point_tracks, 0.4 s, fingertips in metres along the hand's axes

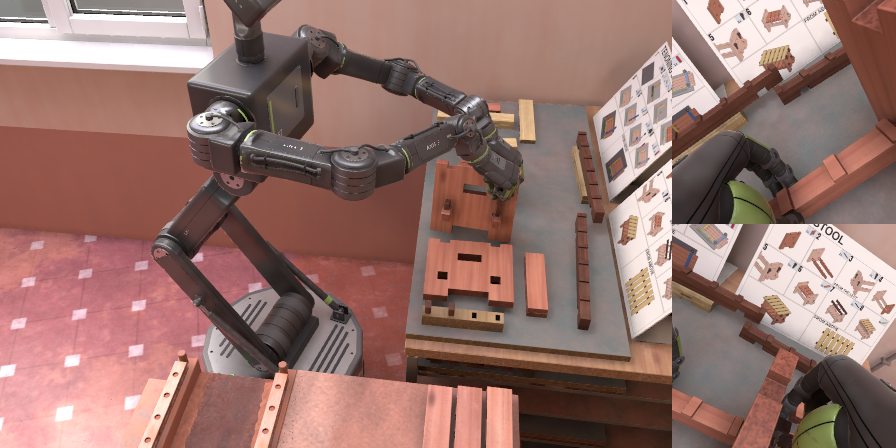R 389 -66 1647, 8 68 73, 95 16 -26, 2, tips 16 36 124, 16 59 125, 6 45 64, -10 42 57, -22 41 52. L 433 -94 1805, -1 85 53, -96 -15 23, 17, tips 15 -30 124, 24 -61 126, 6 -62 125, -10 -42 56, -22 -41 51. Base. Camera 1972, -4 -76 -65
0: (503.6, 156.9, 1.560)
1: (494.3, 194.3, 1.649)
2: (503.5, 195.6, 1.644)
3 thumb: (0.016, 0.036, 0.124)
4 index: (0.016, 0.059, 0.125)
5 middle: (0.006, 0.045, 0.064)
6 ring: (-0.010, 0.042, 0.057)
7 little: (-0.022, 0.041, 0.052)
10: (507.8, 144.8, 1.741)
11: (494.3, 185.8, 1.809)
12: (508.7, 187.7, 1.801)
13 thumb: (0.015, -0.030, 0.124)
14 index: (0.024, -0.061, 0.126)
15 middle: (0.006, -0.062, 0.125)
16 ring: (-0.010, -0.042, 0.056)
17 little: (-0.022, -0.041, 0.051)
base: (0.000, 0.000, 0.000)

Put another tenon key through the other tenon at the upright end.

0: (503.3, 159.2, 1.563)
1: (494.4, 196.4, 1.652)
2: (502.9, 197.7, 1.647)
3 thumb: (0.017, 0.042, 0.122)
4 index: (0.017, 0.053, 0.123)
6 ring: (-0.011, 0.042, 0.057)
7 little: (-0.021, 0.041, 0.053)
10: (507.9, 144.6, 1.741)
11: (497.1, 185.9, 1.807)
12: (505.9, 187.1, 1.802)
13 thumb: (0.017, -0.050, 0.118)
14 index: (0.022, -0.051, 0.122)
15 middle: (0.005, -0.053, 0.121)
16 ring: (-0.010, -0.042, 0.057)
17 little: (-0.021, -0.041, 0.051)
